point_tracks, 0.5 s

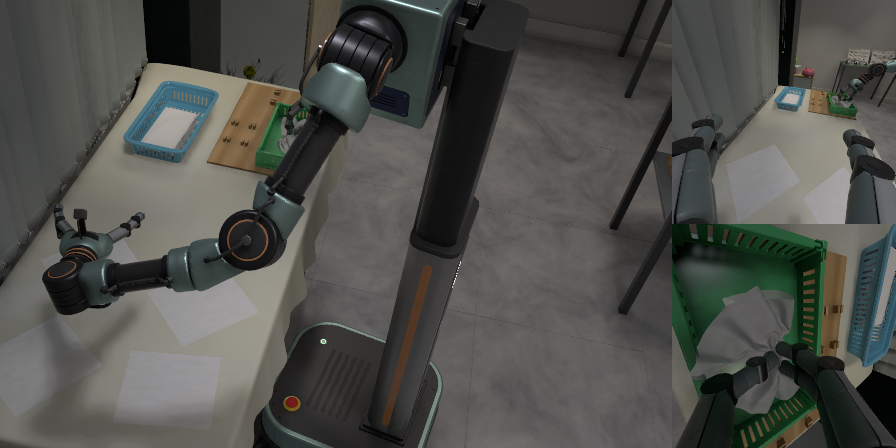R -119 -260 2081, -63 50 60, -76 -56 -33, 0, tips 0 -14 145, 12 -1 146, -12 0 146. L -452 -14 1461, -6 -50 86, 99 4 10, 126, tips 0 75 145, 12 -74 147, -12 -74 147. Base. Camera 2064, 11 -72 -68
0: (318.3, 101.0, 2.009)
1: (294.0, 129.4, 2.084)
2: (288.3, 125.0, 2.078)
3: (0.000, -0.014, 0.145)
4: (0.012, -0.001, 0.146)
5: (-0.012, 0.000, 0.146)
10: (84.1, 249.1, 1.357)
11: (136.9, 217.4, 1.468)
12: (58.4, 214.0, 1.454)
13: (0.000, 0.075, 0.145)
14: (0.012, -0.074, 0.147)
15: (-0.012, -0.074, 0.147)
base: (0.000, 0.000, 0.000)

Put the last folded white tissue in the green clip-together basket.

0: (308.7, 103.8, 2.019)
1: (287.0, 133.2, 2.096)
2: (281.0, 129.0, 2.090)
3: (0.000, -0.014, 0.144)
5: (-0.012, 0.001, 0.146)
10: (84.0, 249.1, 1.357)
11: (136.9, 217.4, 1.468)
12: (58.4, 213.9, 1.454)
